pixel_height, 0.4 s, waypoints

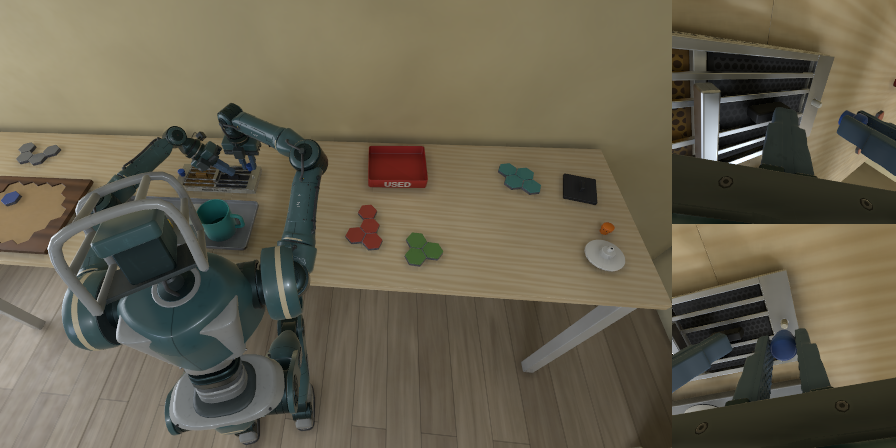R -339 871 874, 0 100 4, 100 0 -10, 22. L -414 905 882, 66 75 -3, 74 -66 -10, 0. Base. Camera 954, -4 81 58, 100 5 0

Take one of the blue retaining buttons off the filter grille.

R250165080500500500478 L231173036499500503500
